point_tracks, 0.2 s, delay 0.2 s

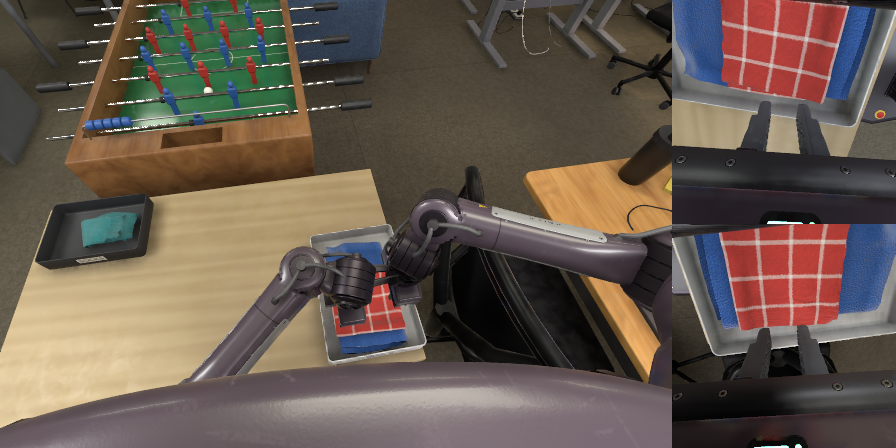R 122 139 706, -2 44 90, -17 -89 43, 26. L 19 167 693, -3 37 93, 17 92 -36, 26. Base. Camera 815, 0 -53 -85
0: (401.9, 270.0, 0.598)
1: (393.3, 297.1, 0.696)
2: (388.1, 276.6, 0.716)
10: (347.5, 291.0, 0.582)
11: (345.8, 311.6, 0.685)
12: (342.1, 290.3, 0.702)
base: (0.000, 0.000, 0.000)

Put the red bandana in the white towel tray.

done
